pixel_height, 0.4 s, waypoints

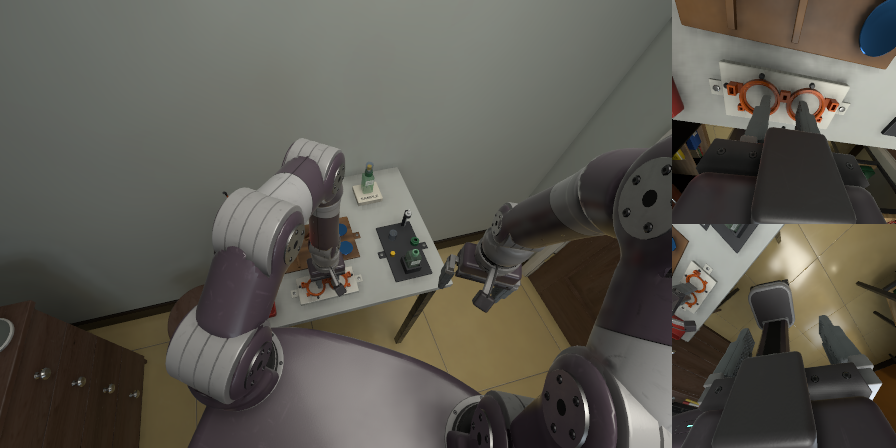R 267 619 254, 0 100 0, 96 0 -29, 94. L -27 892 387, 0 100 1, 97 -1 25, 38. Base. Camera 931, 0 84 55, 100 0 0

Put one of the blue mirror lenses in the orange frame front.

R468286312 L341248059500472500520 B500500500
